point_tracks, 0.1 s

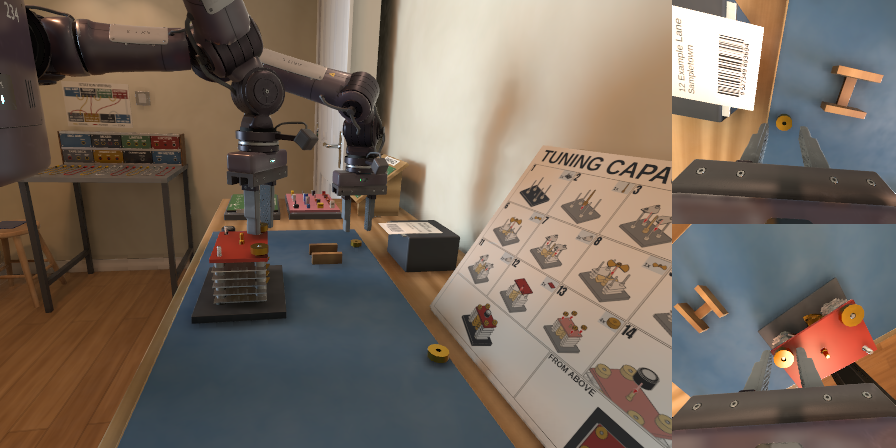R -127 -1 618, -4 96 28, -33 26 -91, 32. L 47 3 823, -4 96 28, -96 5 -29, 40. Base. Camera 1148, 4 -96 -29
0: (257.9, 150.1, 0.584)
1: (267.3, 218.8, 0.642)
2: (251.1, 226.8, 0.595)
10: (359.2, 170.7, 0.789)
11: (343.5, 225.0, 0.814)
12: (368.7, 223.7, 0.831)
base: (0.000, 0.000, 0.000)

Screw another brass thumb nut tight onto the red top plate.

0: (258.1, 150.6, 0.584)
1: (260.0, 221.3, 0.628)
2: (259.3, 224.8, 0.609)
10: (359.2, 170.8, 0.789)
11: (343.5, 225.1, 0.814)
12: (368.7, 223.8, 0.831)
